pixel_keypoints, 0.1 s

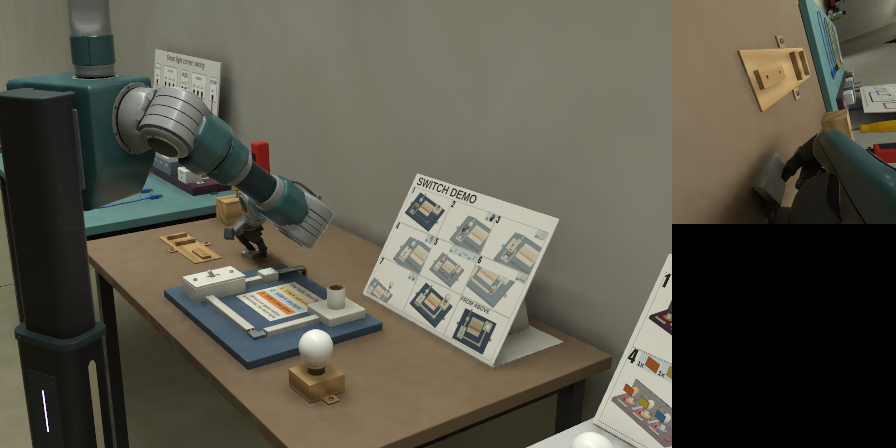R -203 69 2049, 35 71 61, -73 -20 66, 13, tips 15 26 124, 15 65 126, 6 44 74, -10 40 66, -22 39 59. Base. Camera 688, -1 -95 -31

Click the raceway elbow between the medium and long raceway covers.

R402489500423539502419537498t500504500i501494500m500500500r500500500l500500500 B500500500
